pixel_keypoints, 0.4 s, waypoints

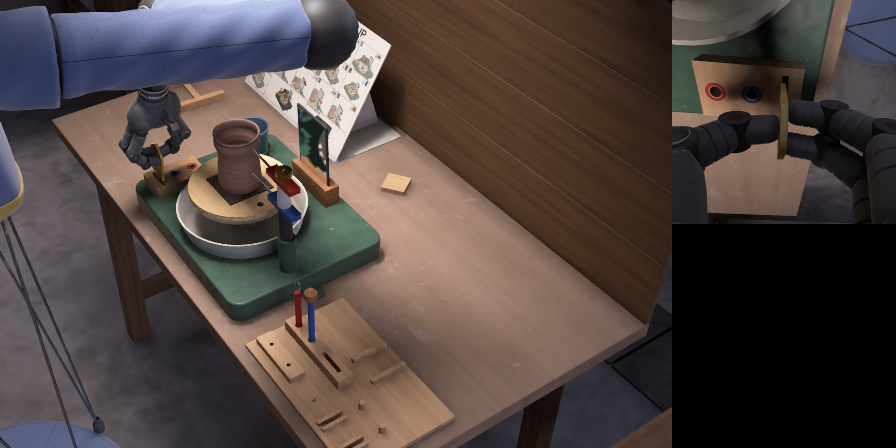R -377 -139 2017, -11 66 74, -82 37 -44, 1, tips 0 -13 158, 15 10 160, -15 10 159. Base. Camera 2106, 0 -76 -65

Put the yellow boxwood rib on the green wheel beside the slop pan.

R319339500323399499317403500t500506497i500494497m500495497 B500500500
